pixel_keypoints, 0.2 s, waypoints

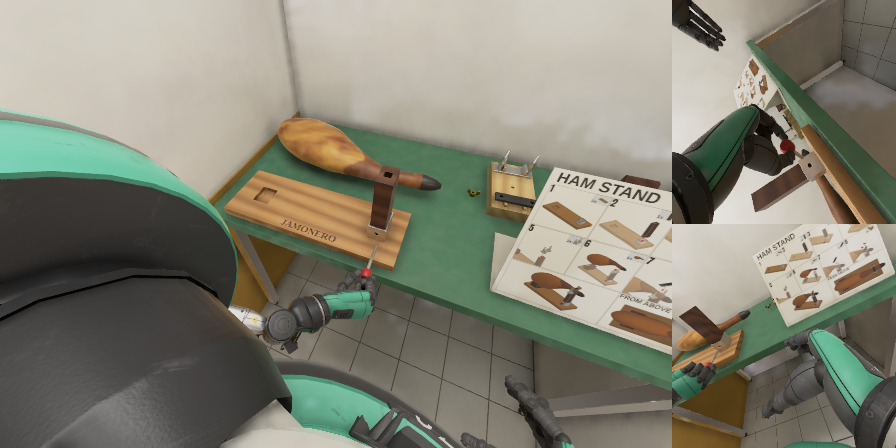R 244 292 401, -53 -26 81, 79 -49 36, 96, tips 15 -12 123, 21 106 124, 4 106 125, -13 107 122, -28 104 102. L 64 120 581, 35 -55 76, -91 -37 15, 8, tips 15 -32 124, 15 -64 125, 6 -45 63, -10 -43 56, -22 -42 51. Base. Head 37 49. Camera 600, -3 -63 -78

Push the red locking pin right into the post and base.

R758884501 L507638546520570531528576534t502479492i503520493m500501500r500500500l501501501 B500500500
